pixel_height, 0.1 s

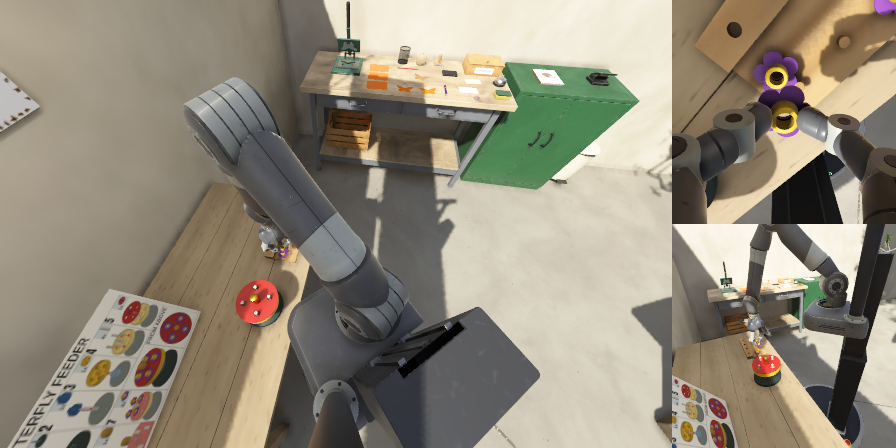R -227 841 425, 2 100 2, 87 -2 50, 17, tips 0 -21 176, 30 106 171, 0 19 177, -30 106 172. Base. Camera 943, 0 85 53, 100 0 0

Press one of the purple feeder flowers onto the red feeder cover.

R273253121500499500484t500518492i500492504m500471487r500501499 B500500500
